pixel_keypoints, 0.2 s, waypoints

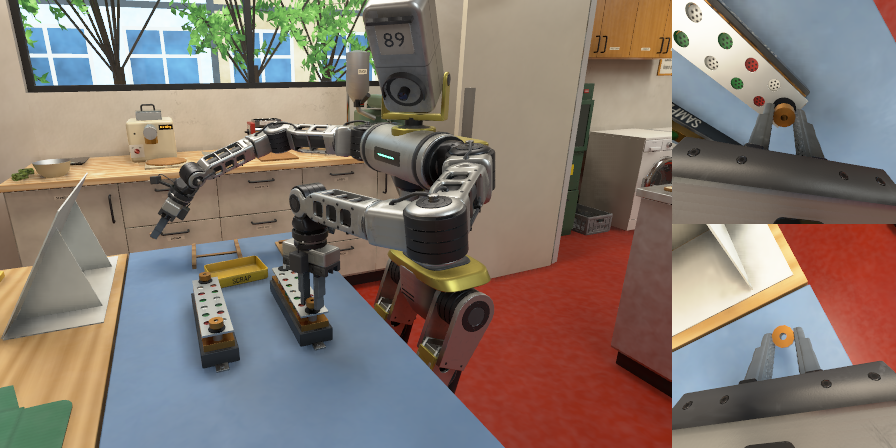R -533 25 1326, -58 80 18, -12 -30 94, 25. L -48 154 898, 1 95 31, 78 19 -60, 25. Base. Camera 513, -1 -95 -31

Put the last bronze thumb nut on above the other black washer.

R354459478331510488333506471 L474531501479616510471611493 B500500500
